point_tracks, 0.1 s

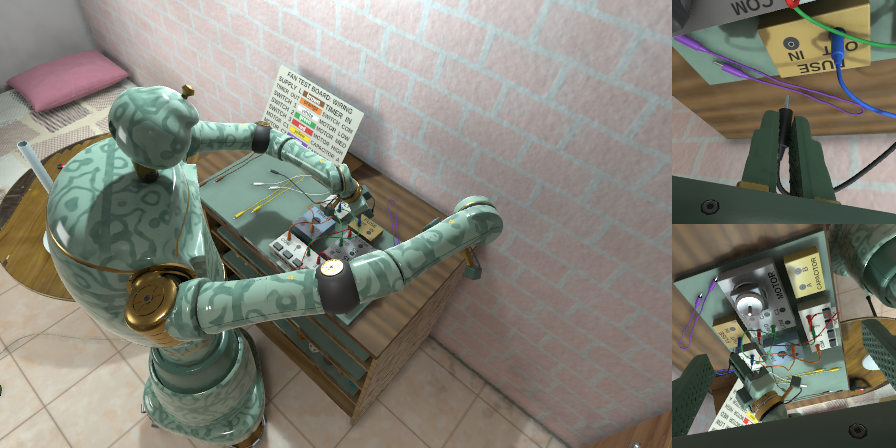R 191 67 962, -33 35 87, -73 49 -48, 110. L 103 -36 1331, 47 42 78, -30 -75 59, 10. Base. Camera 1948, 7 -63 -77
0: (449.2, 235.4, 0.857)
1: (436.7, 238.1, 0.992)
2: (400.3, 267.9, 0.931)
10: (351.2, 193.5, 1.238)
11: (366.2, 208.1, 1.340)
12: (369.5, 215.0, 1.323)
base: (0.000, 0.000, 0.000)

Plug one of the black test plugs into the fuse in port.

0: (449.1, 235.4, 0.857)
1: (436.7, 238.0, 0.992)
2: (400.2, 267.9, 0.931)
10: (348.3, 205.8, 1.266)
11: (366.2, 217.6, 1.364)
12: (368.5, 222.3, 1.352)
